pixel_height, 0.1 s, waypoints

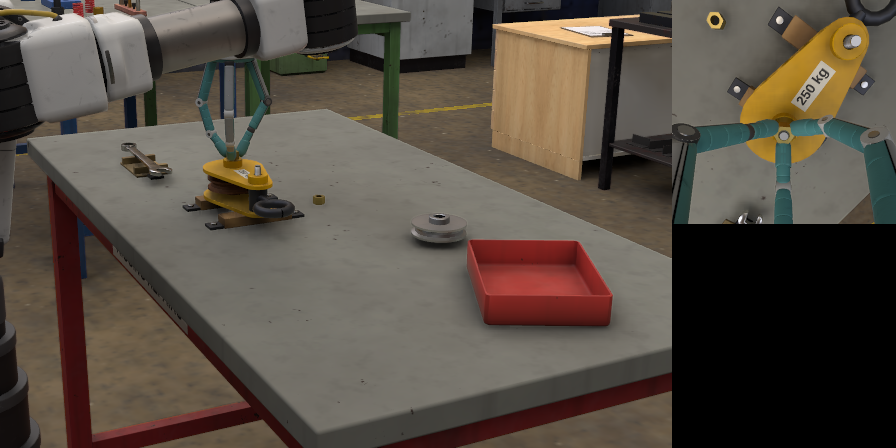R -157 427 1653, 0 100 0, -85 0 -52, 11, tips 0 -12 198, 10 7 198, -11 6 198. Base. Camera 516, 0 31 95, 100 -1 0

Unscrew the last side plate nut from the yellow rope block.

R232150089500386500499t500516495i478485490m525487489 B500500500
